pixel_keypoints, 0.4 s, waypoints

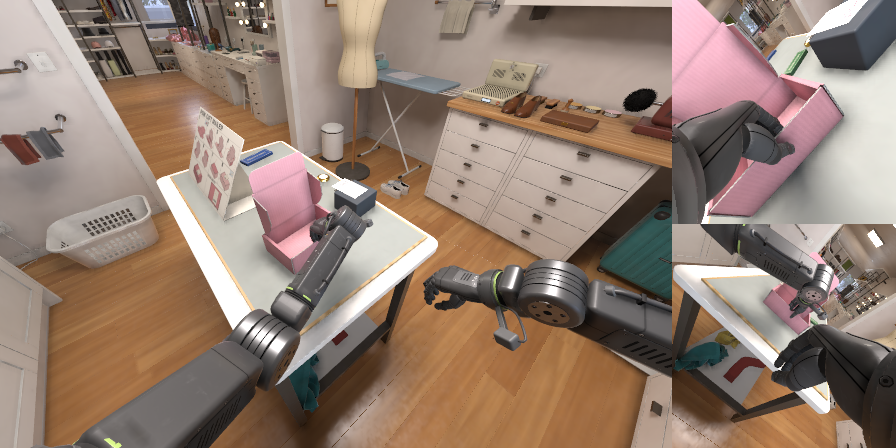R 203 160 499, -9 66 75, -70 -57 42, 4, tips 13 31 105, 18 47 105, 4 48 105, -10 48 102, -23 49 91. L -30 49 746, -7 65 76, 55 66 -51, 0, tips 13 -36 104, 17 -46 105, 3 -44 104, -11 -41 102, -23 -42 92. Base. Head 0 43. Camera 1402, 0 -73 -68

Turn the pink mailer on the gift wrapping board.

R625570500603623497591607502t500499500i500501501l499500500 L493479518494524512487515516t501471483i499522489m501509495r502506497l500499500 B500500500
